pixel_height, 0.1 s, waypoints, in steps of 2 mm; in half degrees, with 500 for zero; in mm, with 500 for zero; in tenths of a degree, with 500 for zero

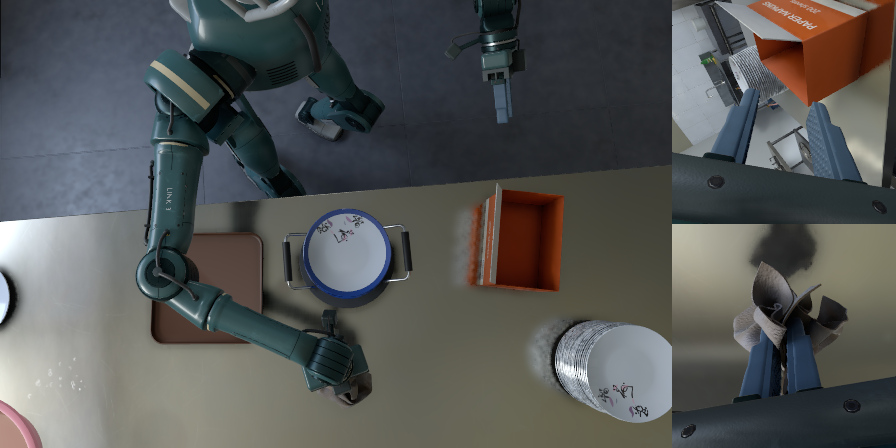R -11 1055 -156, 6 97 -24, 94 2 33, 7. L 310 980 343, 19 46 -87, 42 76 49, 38. Base. Camera 2000, -2 99 13, 100 2 0

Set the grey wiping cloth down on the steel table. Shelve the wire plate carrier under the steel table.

R338372473499499500499 L503113511500501499500 B513510523
